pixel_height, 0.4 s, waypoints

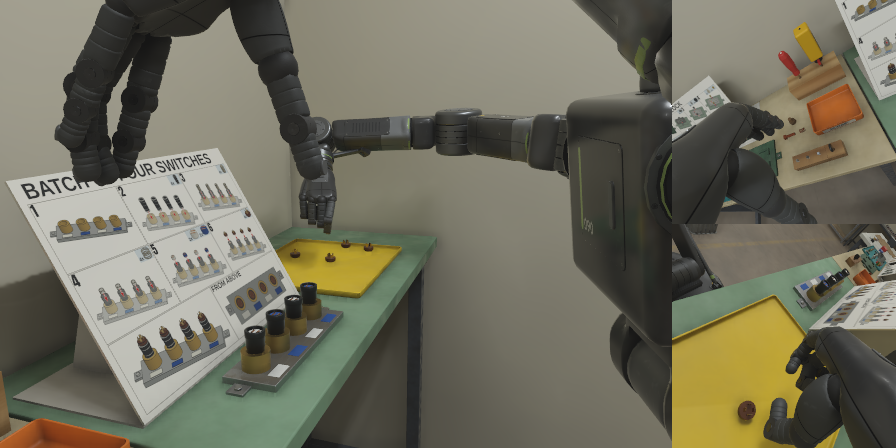R -23 271 1109, 0 100 -1, 2 -1 -100, 17, tips 17 24 106, 17 70 107, 6 44 74, -10 40 66, -21 39 59. L -73 31 315, 0 100 0, 99 0 -13, 96, tips 15 12 123, 21 -106 124, 4 -106 125, -13 -107 122, -28 -104 102. Base. Camera 343, 0 22 98, 100 2 0

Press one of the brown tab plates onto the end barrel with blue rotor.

R329250027501503500501t500500500i500500500m500500500r500500500l500500500 L209158311500500500500 B500500500
